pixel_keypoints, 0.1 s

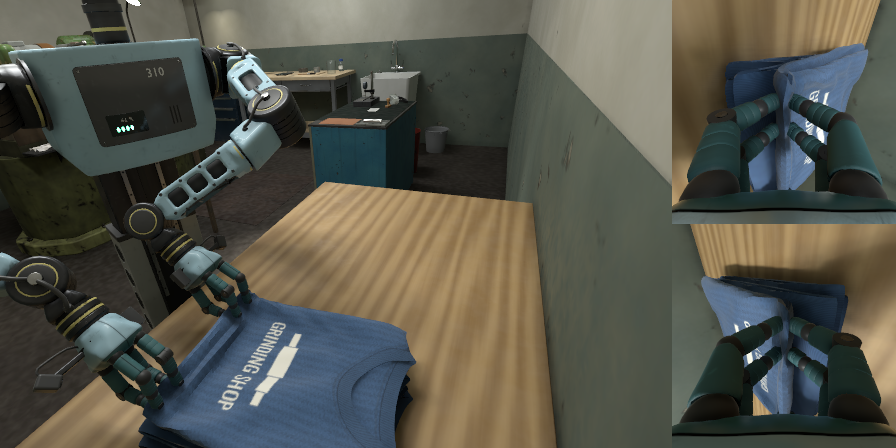R -249 240 514, 69 72 12, -64 52 57, 1, tips 19 -6 130, 19 11 129, -19 10 129, -19 -8 131. L -184 154 667, 69 72 11, 64 -52 -57, 2, tips 18 9 129, 19 -10 128, -19 -11 130, -19 9 131. Base. Camera 536, -6 -88 -47

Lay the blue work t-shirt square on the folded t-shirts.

R262665512326746514322751509t499520488i500472484m500473484r500531479 L352557509401621511396626506t501483491i500525485m500529483r500469479 B500500500
